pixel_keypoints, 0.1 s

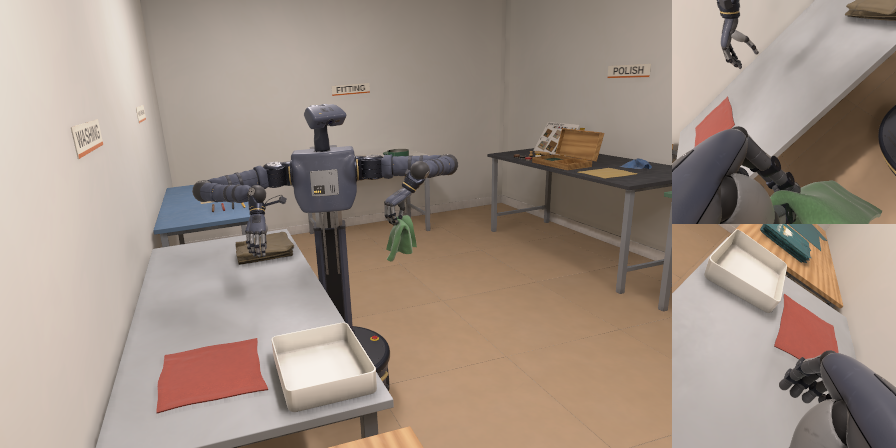R -280 99 1872, 8 95 29, 1 29 -96, 65, tips 15 7 124, 21 87 125, 4 87 125, -13 87 121, -28 90 109. L 233 -12 1929, 8 96 29, 99 -11 11, 4, tips 8 -31 124, 22 -48 125, 6 -52 127, -13 -49 122, -28 -49 109. Base. Camera 835, -8 -95 -29

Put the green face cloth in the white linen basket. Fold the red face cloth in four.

R423492500428531500425542500 L556450500558493500555494500t511465486i497518491m499513493r500502499l500500500 B500500556
